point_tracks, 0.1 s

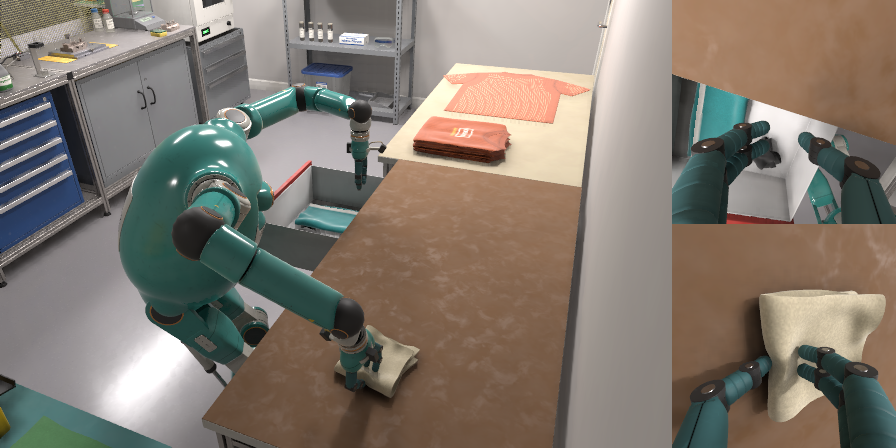R 63 319 1168, 20 63 75, 48 -73 49, 27, tips 0 -22 145, 12 23 146, -12 22 147. L 77 -136 1783, 2 89 46, -12 46 -88, 30, tips 0 24 146, 12 -23 147, -12 -23 147. Base. Camera 1738, -3 -85 -53
0: (354.7, 346.3, 1.079)
1: (359.4, 382.1, 1.157)
2: (369.6, 363.0, 1.180)
3: (0.000, -0.022, 0.145)
4: (0.012, 0.023, 0.146)
5: (-0.012, 0.022, 0.147)
10: (359.0, 146.2, 1.728)
11: (358.1, 184.4, 1.761)
12: (359.5, 178.4, 1.805)
13: (0.000, 0.024, 0.146)
14: (0.012, -0.023, 0.147)
15: (-0.012, -0.023, 0.147)
base: (0.000, 0.000, 0.000)

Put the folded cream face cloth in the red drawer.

0: (356.0, 346.4, 1.082)
1: (361.5, 380.4, 1.162)
2: (369.8, 364.8, 1.181)
3: (0.000, -0.017, 0.145)
4: (0.012, 0.019, 0.147)
5: (-0.012, 0.017, 0.147)
10: (359.0, 146.2, 1.728)
11: (358.2, 184.4, 1.761)
12: (359.5, 178.4, 1.805)
13: (0.000, 0.025, 0.145)
14: (0.012, -0.024, 0.147)
15: (-0.012, -0.023, 0.146)
